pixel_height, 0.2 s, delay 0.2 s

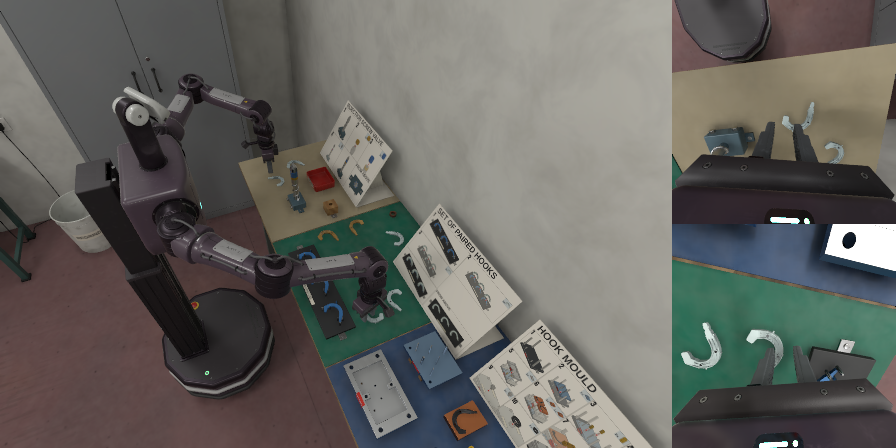R 108 1167 638, 0 100 0, -76 0 -65, 26. L -291 1091 1317, 0 100 0, -20 0 98, 26. Base. Camera 1207, 0 74 67, 100 0 0

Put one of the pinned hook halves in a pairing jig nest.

R368314029 L269167115 B500500500
